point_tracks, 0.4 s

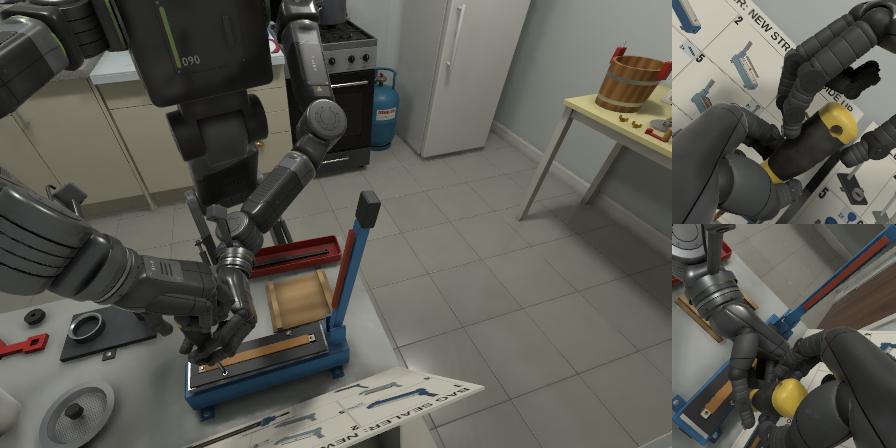R -200 131 459, -13 76 63, 87 -22 44, 42, tips 16 18 124, 23 75 125, 6 75 125, -10 40 66, -21 39 60. L -206 184 489, -56 68 -48, -82 -38 43, 8, tips 15 -36 124, 24 -59 126, 6 -58 125, -10 -41 66, -21 -39 60. Base. Camera 659, -1 -74 -68
0: (173.4, 257.5, 0.383)
1: (163.8, 327.0, 0.445)
2: (212.5, 311.4, 0.472)
3: (0.016, 0.018, 0.124)
4: (0.023, 0.075, 0.125)
5: (0.006, 0.075, 0.125)
6: (-0.010, 0.040, 0.066)
7: (-0.021, 0.039, 0.060)
10: (249.4, 285.8, 0.547)
11: (187.4, 344.1, 0.495)
12: (199.7, 354.4, 0.483)
13: (0.015, -0.036, 0.124)
14: (0.024, -0.059, 0.126)
15: (0.006, -0.058, 0.125)
16: (-0.010, -0.041, 0.066)
17: (-0.021, -0.039, 0.060)
base: (0.000, 0.000, 0.000)

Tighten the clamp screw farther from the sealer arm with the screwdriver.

0: (175.6, 258.9, 0.385)
1: (170.3, 326.0, 0.450)
2: (209.3, 314.1, 0.472)
3: (0.015, 0.023, 0.124)
4: (0.023, 0.067, 0.125)
5: (0.006, 0.067, 0.125)
6: (-0.010, 0.040, 0.065)
10: (249.5, 285.7, 0.547)
11: (187.4, 343.8, 0.496)
12: (199.9, 354.2, 0.484)
13: (0.015, -0.035, 0.124)
14: (0.024, -0.058, 0.125)
15: (0.006, -0.059, 0.125)
16: (-0.010, -0.041, 0.067)
